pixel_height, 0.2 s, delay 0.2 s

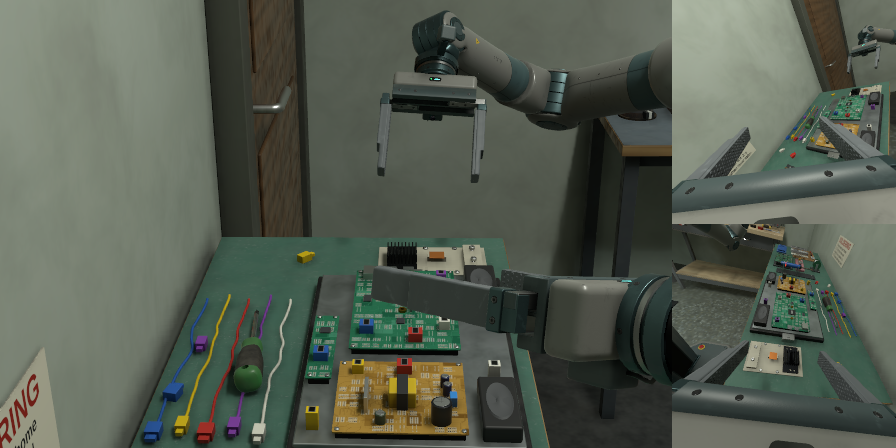R 126 502 1400, -13 60 -79, -99 -6 11, 128. L 83 339 680, -63 20 75, 76 31 57, 128. Base. Camera 629, -1 39 92, 100 2 0

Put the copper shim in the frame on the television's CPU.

R429197077506495492500 L454284291500500500500 B500500500
